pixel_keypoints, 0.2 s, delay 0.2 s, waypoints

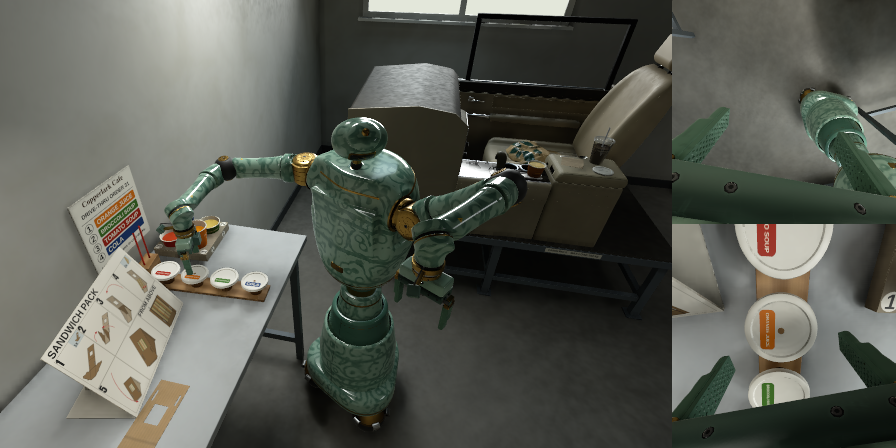R -517 131 1438, 0 81 59, -10 -58 81, 110. L 195 199 928, 0 81 58, -73 -40 55, 110. Base. Camera 1072, 1 -81 -58

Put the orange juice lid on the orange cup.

R350528519 L589568500559605499606648499 B500500501
